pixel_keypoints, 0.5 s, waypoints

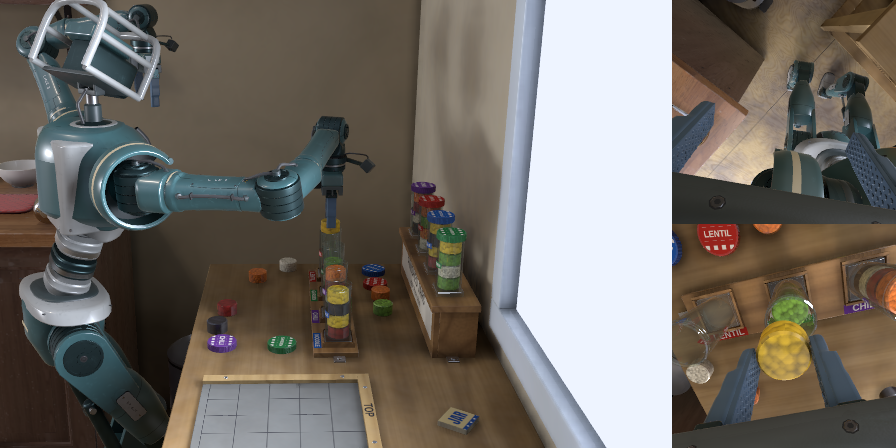R -12 -11 1864, -2 95 31, 6 32 -95, 42. L -493 -327 2111, -2 95 31, 52 27 -81, 110. Base. Camera 761, 2 -95 -31

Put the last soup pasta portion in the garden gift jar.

R497428499496498497497510501 L309243500
